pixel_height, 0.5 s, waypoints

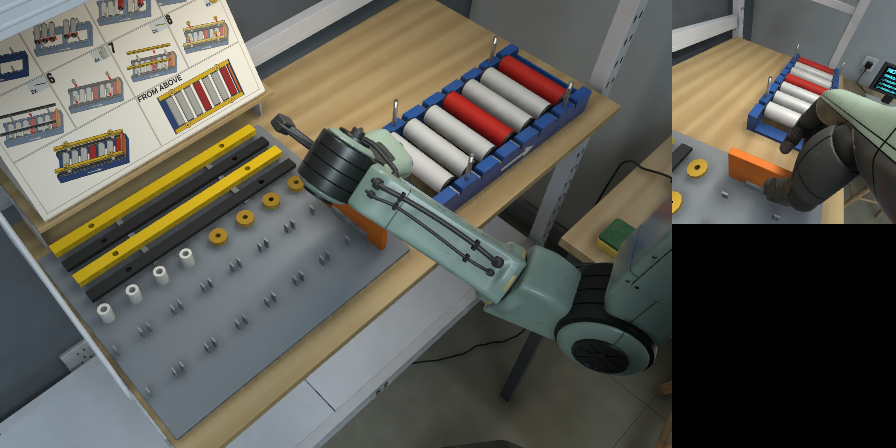R 21 745 644, -23 94 25, 74 0 68, 22, tips 20 27 148, 20 84 150, 8 53 89, -13 49 80. Base. Camera 855, -1 80 61, 100 1 0

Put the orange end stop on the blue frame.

R354195082500500500493t499505500i501491500m500500500r500500500 B500500500
